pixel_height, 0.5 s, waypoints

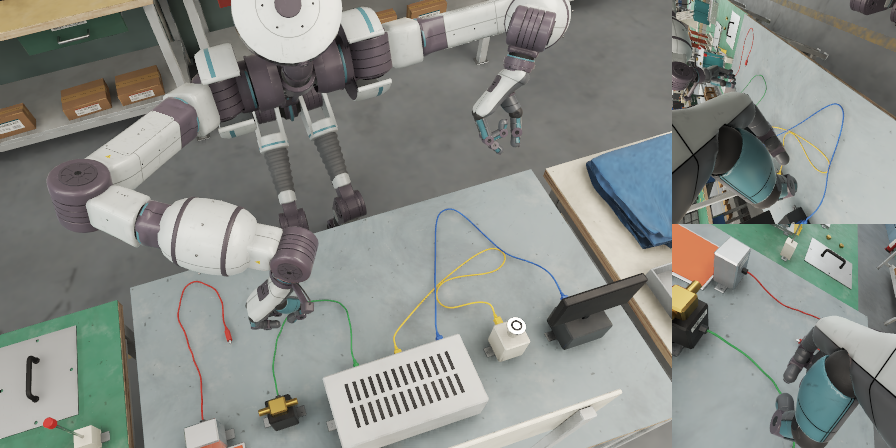R -200 1116 463, 24 97 2, -96 24 -16, 6, tips 24 39 133, 26 78 135, 9 54 93. L 322 951 817, 36 79 -49, 93 -26 27, 6, tips 21 -39 153, 23 -77 155, 8 -54 93. Camera 1214, -6 84 54, 100 8 0

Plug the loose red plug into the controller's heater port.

R228321050493493523501t500499500i500500500m500500499 L505142263500500500499t500500500i500499500m500500500
